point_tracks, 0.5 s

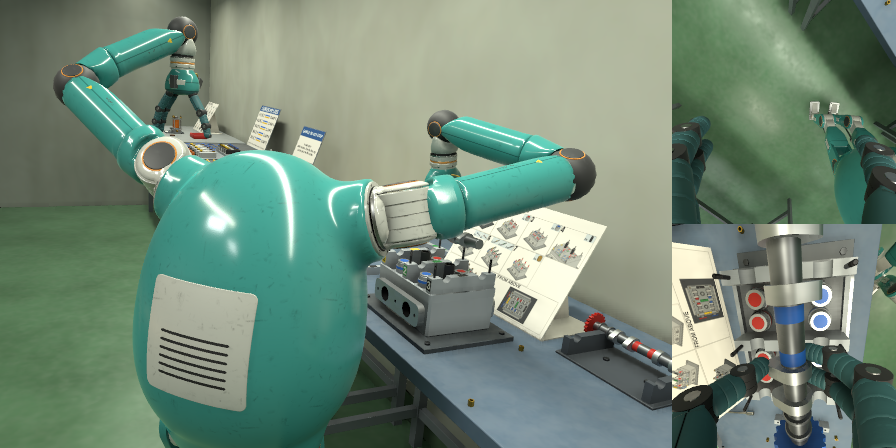R 245 11 1307, 5 94 33, -92 18 -35, 28, tips 0 -21 144, 12 23 147, -12 25 146. L -389 -239 1439, -7 97 24, 93 15 -33, 126, tips 0 75 145, 12 -74 147, -12 -74 147. Base. Camera 1400, 7 -97 -24
0: (442.3, 177.1, 1.267)
1: (450.6, 225.8, 1.316)
2: (432.7, 229.5, 1.299)
3: (0.000, -0.021, 0.144)
4: (0.012, 0.023, 0.147)
5: (-0.012, 0.025, 0.146)
10: (181.4, 79.6, 1.410)
11: (205.8, 131.2, 1.415)
12: (157.3, 125.6, 1.464)
13: (0.000, 0.075, 0.145)
14: (0.012, -0.074, 0.147)
15: (-0.012, -0.074, 0.147)
base: (0.000, 0.000, 0.000)

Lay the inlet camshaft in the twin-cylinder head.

0: (416.9, 190.2, 1.306)
1: (423.0, 237.8, 1.351)
2: (410.8, 240.3, 1.339)
3: (0.000, 0.004, 0.133)
4: (0.012, -0.003, 0.136)
5: (-0.012, 0.005, 0.140)
10: (181.0, 79.4, 1.409)
11: (205.5, 131.1, 1.414)
12: (157.0, 125.5, 1.463)
